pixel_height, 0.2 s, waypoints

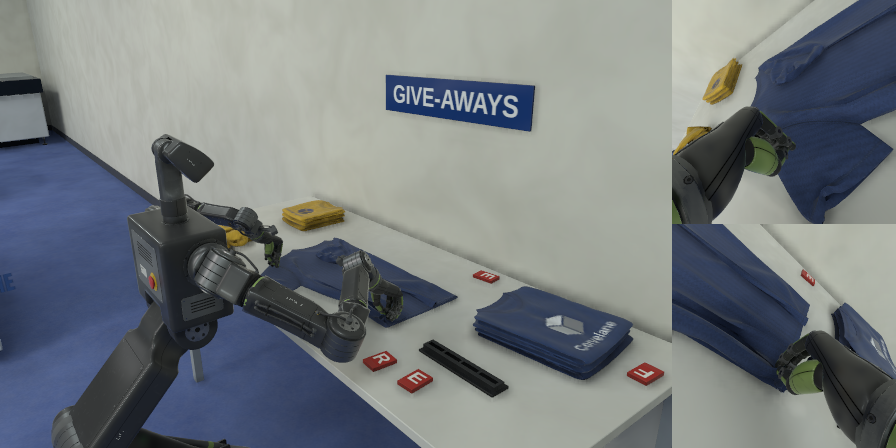R 115 800 1432, 1 100 0, 82 -1 57, 0, tips 18 50 120, 22 59 126, 5 53 124, -13 51 122, -28 53 109. L -242 775 1768, 0 100 0, -57 0 -82, 0, tips 14 -49 117, 24 -48 125, 3 -48 124, -13 -51 122, -28 -52 109. Base. Camera 828, -1 34 94, 100 3 0

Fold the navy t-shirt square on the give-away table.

R383313030501499500500t504530479i497473487m499491495r500500500l500501500 L273263055500499500501t496506502i500496501m500497501r500500500l500500500 B462500499
